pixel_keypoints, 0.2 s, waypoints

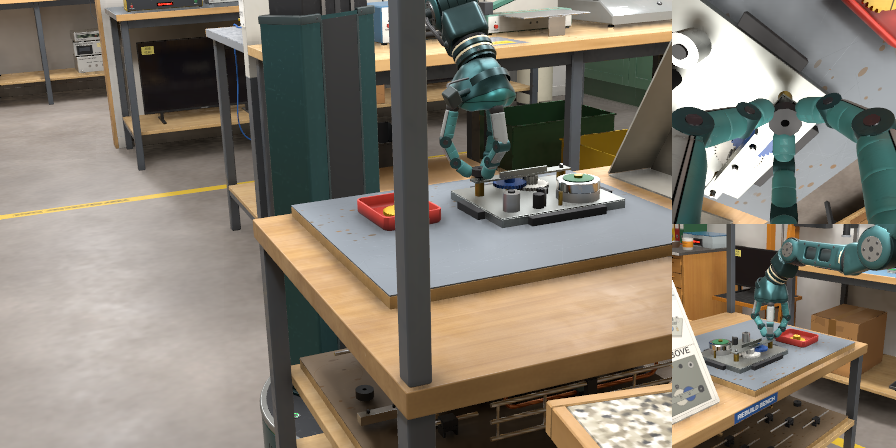R 215 -84 1304, 5 95 30, -44 -25 86, 19, tips 0 -17 151, 16 9 151, -15 8 152. Base. Camera 411, -5 -95 -31

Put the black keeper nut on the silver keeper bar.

R642293499647416504637412494t500514493i481489489m519489489 B500500500
